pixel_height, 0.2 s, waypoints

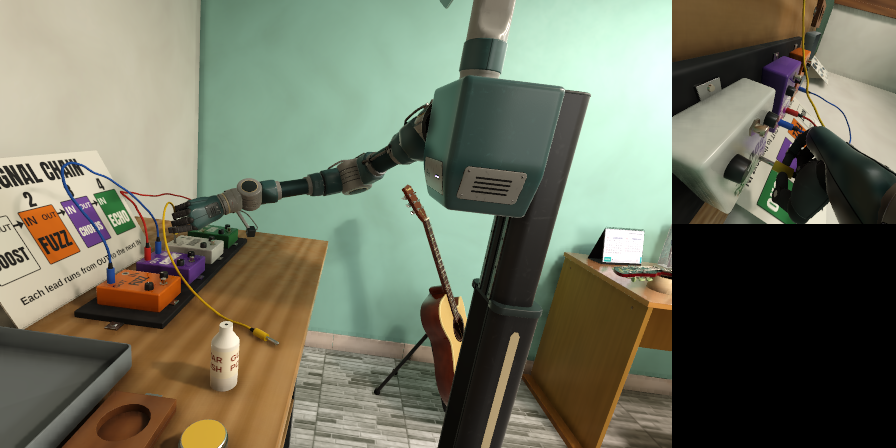R -400 305 921, -92 39 6, -6 3 -100, 2, tips 18 35 107, 18 58 108, 6 45 63, -10 43 56, -22 42 51. Base. Camera 399, 3 26 97, 99 -12 0

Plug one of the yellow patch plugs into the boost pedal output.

R171230086500500500498t500506497i501493496m500499500r500500500l500500500 B500500500
